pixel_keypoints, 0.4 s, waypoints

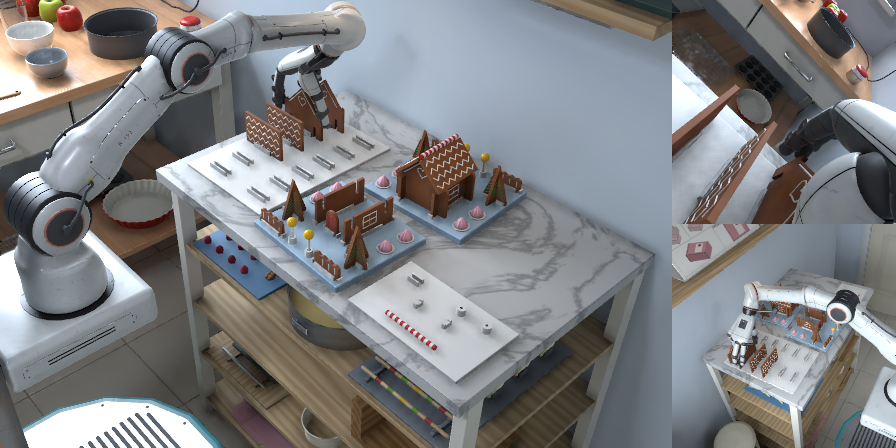R -80 -274 1941, 7 74 67, -74 -41 53, 128, tips 21 -6 177, 34 139 179, 9 147 178, -14 57 90, -30 57 81. Base. Camera 1031, 1 -79 -61

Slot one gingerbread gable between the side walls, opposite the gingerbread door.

R462247486485328487450299486t500507501i499499500m500491501r500501494l500502495
